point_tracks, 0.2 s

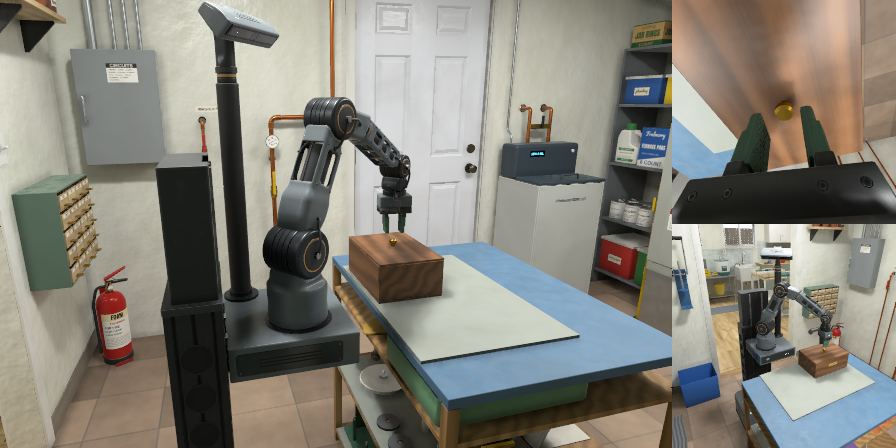R 174 12 1378, 1 96 27, -99 4 -10, 35. Base. Camera 561, -1 -96 -26
0: (393.5, 187.9, 1.346)
1: (401.5, 226.6, 1.380)
2: (383.7, 227.3, 1.375)
base: (0.000, 0.000, 0.000)

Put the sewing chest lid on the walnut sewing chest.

0: (391.1, 174.2, 1.322)
1: (403.2, 213.8, 1.357)
2: (377.3, 214.8, 1.349)
